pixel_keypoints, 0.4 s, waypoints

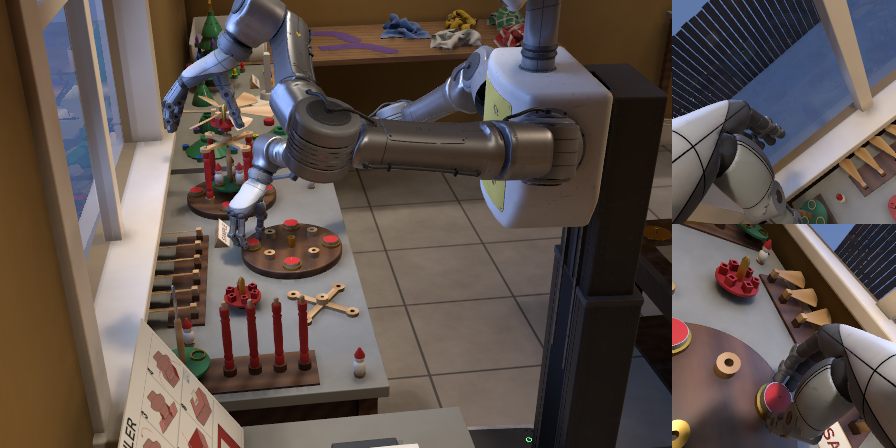R -214 40 2015, 4 88 47, -67 37 -64, 31, tips 14 25 134, 26 73 135, 7 72 135, -11 47 60. L -242 -192 1505, 2 89 46, 100 -3 2, 104, tips 9 10 133, 25 -112 135, 6 -113 135, -11 -113 131. Base. Camera 1015, -2 -89 -47

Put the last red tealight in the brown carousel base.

R410459501420518498409527503t501506499i500497500m500498500r500500500 L365253500404345500338347500
